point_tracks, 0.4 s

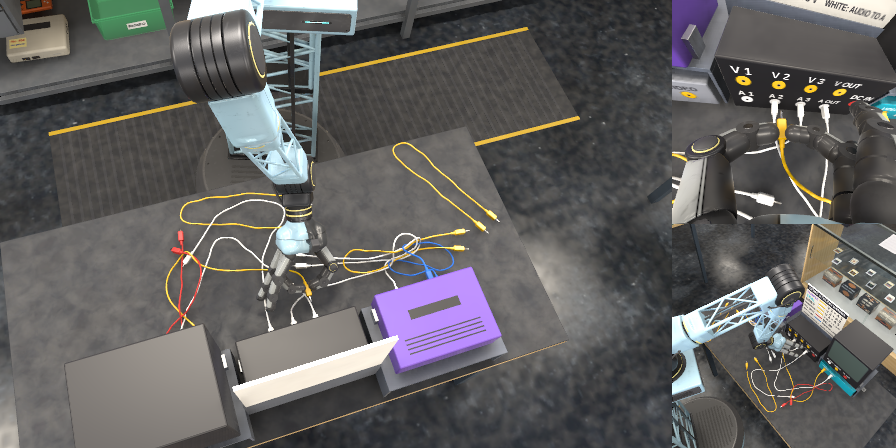R -69 156 1328, 8 96 29, -94 16 -30, 6, tips 0 -18 158, 30 95 177, 0 11 159, -30 103 174. Base. Camera 1374, 6 -41 -91
0: (300.8, 240.9, 1.294)
1: (310.9, 288.2, 1.332)
2: (300.3, 290.4, 1.324)
3: (0.000, -0.018, 0.158)
4: (0.030, 0.095, 0.177)
5: (0.000, 0.011, 0.159)
6: (-0.030, 0.103, 0.174)
base: (0.000, 0.000, 0.000)

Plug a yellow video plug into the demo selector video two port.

0: (307.9, 252.0, 1.286)
1: (315.5, 299.9, 1.322)
2: (307.3, 301.4, 1.316)
3: (0.000, 0.002, 0.144)
4: (0.030, 0.094, 0.177)
5: (0.000, -0.018, 0.140)
6: (-0.030, 0.107, 0.171)
